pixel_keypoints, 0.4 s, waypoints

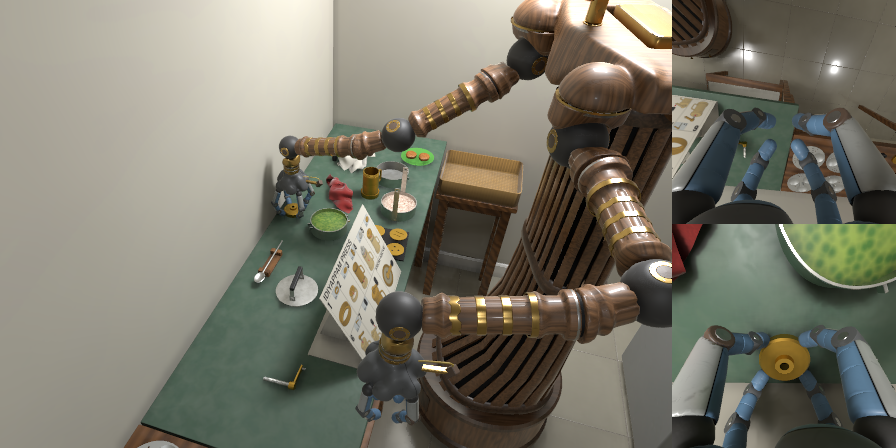R -167 -63 1972, -1 76 65, -89 30 -36, 69, tips 0 -41 179, 42 0 179, 0 48 179, -47 0 179. L 106 371 1021, -1 76 64, 59 52 -61, 40, tips 0 30 179, 29 0 179, 0 -30 179, -29 0 179. Base. Camera 1246, 1 -76 -65

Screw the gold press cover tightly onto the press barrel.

R457429489468462488450470491t500519492i473500488m500470488r529500488 L555717500558781502542752498i500500500m500500500r500500500 B500500500
